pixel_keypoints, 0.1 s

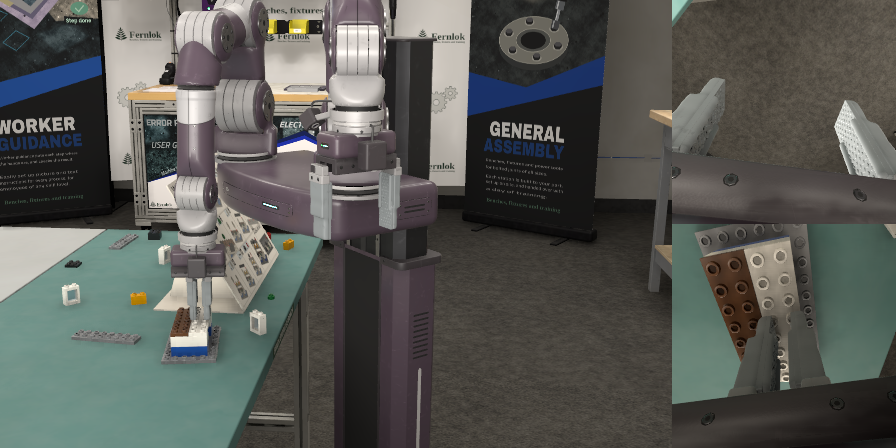R -249 161 1532, -1 97 25, 100 -1 8, 14. L 26 0 1105, 0 97 24, 84 -13 53, 94. Base. Camera 1360, 0 -97 -25

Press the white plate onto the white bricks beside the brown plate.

R362535500 L519364499552490499481506499 B500500500
